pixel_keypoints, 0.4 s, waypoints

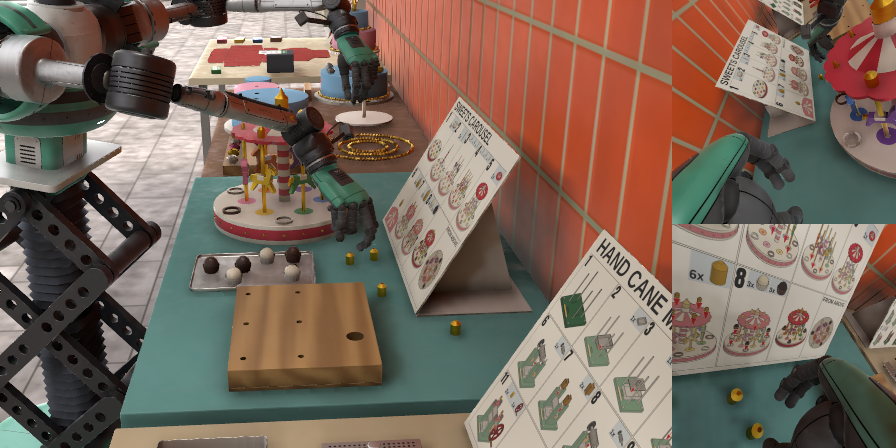R 29 27 1443, 1 93 36, 75 23 -62, 39, tips 15 20 124, 24 73 125, 6 74 125, -10 40 66, -22 39 60. L 38 -293 1813, 0 93 37, -48 -32 82, 25, tips 15 -27 124, 24 -67 125, 6 -67 125, -10 -40 66, -21 -39 60. Base. Camera 573, -1 -93 -37

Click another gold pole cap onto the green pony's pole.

R512447514507536507518541520t500514500i500486500m500484500r500499500l500500500 L516229500t500500500i500500500m500500500r500500500l500500500
